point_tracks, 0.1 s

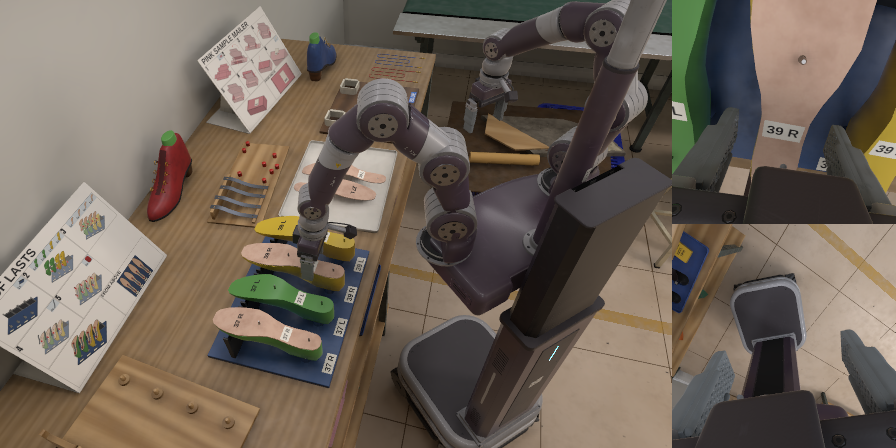R 408 -285 1346, 5 66 75, 88 -39 29, 94. L -59 96 1221, -4 65 76, 26 -73 64, 75. Base. Camera 1946, -4 -66 -75
0: (491.1, 81.5, 1.256)
1: (466.3, 126.5, 1.329)
2: (498.7, 113.1, 1.362)
10: (311.9, 230.7, 1.130)
11: (317.0, 246.8, 1.252)
12: (306.0, 276.3, 1.191)
base: (0.000, 0.000, 0.000)

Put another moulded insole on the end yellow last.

0: (491.2, 81.5, 1.256)
1: (466.3, 126.5, 1.329)
2: (498.8, 113.1, 1.362)
10: (312.2, 223.1, 1.121)
11: (317.3, 240.0, 1.242)
12: (306.2, 269.5, 1.182)
